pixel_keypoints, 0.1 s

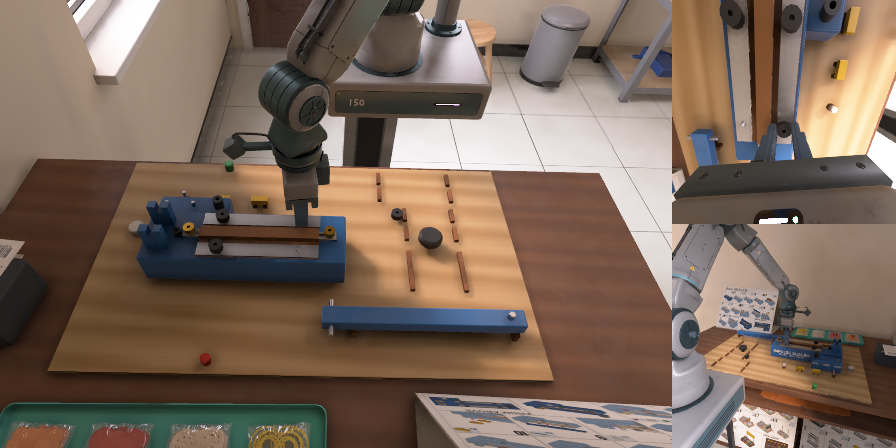R -58 -18 721, -3 63 78, -14 -77 62, 20. Base. Camera 646, 3 -63 -77

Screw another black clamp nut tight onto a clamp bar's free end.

R462401500461492504468473496 B500500500
